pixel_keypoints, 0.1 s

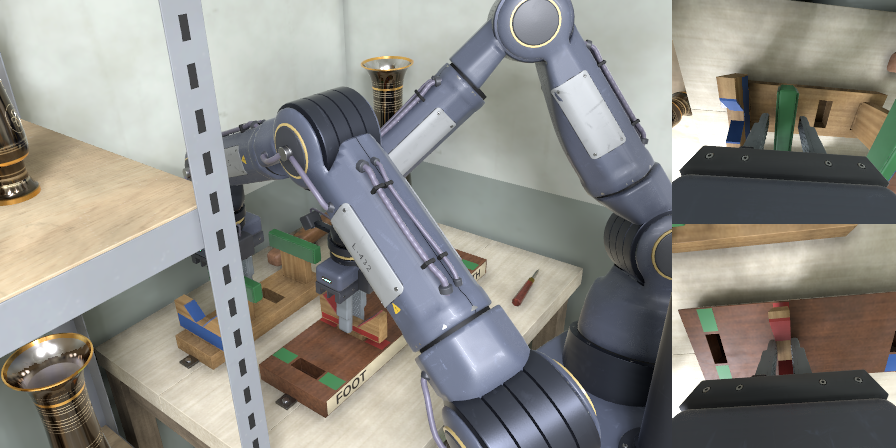R 24 148 988, 1 86 52, 64 -40 65, 19. L -164 108 1037, 6 88 47, 65 -40 65, 42. Camera 653, -6 -88 -48

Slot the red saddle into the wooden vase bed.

R515552505511651511519642498 L389500500413583500385609500
